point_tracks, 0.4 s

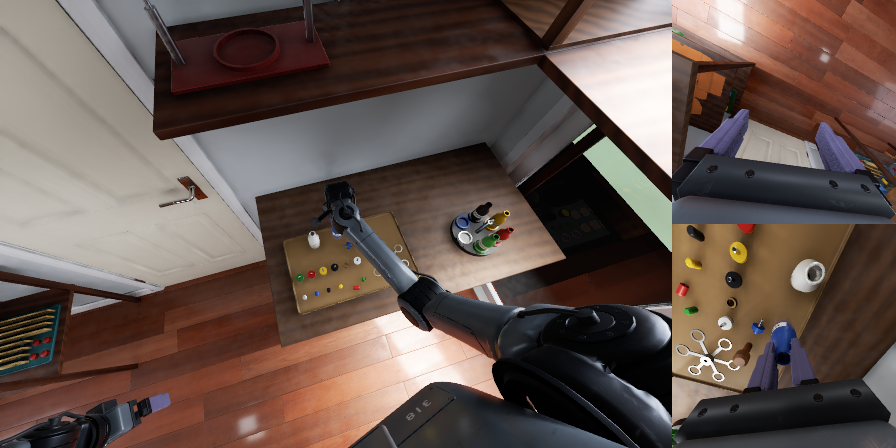R 6 0 885, 0 41 91, -75 -60 27, 21. L -447 439 561, 0 41 91, -85 47 -22, 94. Base. Head -31 66. Camera 944, 0 -41 -91
0: (337.0, 207.7, 0.775)
1: (341.0, 226.5, 0.879)
2: (332.4, 219.7, 0.891)
10: (93.4, 433.3, 0.451)
11: (114.5, 430.1, 0.548)
12: (165.4, 398.3, 0.573)
base: (0.000, 0.000, 0.000)
head: (-0.548, 1.144)

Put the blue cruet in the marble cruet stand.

0: (366.2, 198.5, 0.771)
1: (364.2, 217.1, 0.878)
2: (360.3, 213.4, 0.884)
10: (93.7, 433.3, 0.451)
11: (114.7, 430.2, 0.548)
12: (165.5, 398.3, 0.573)
head: (-0.546, 1.144)
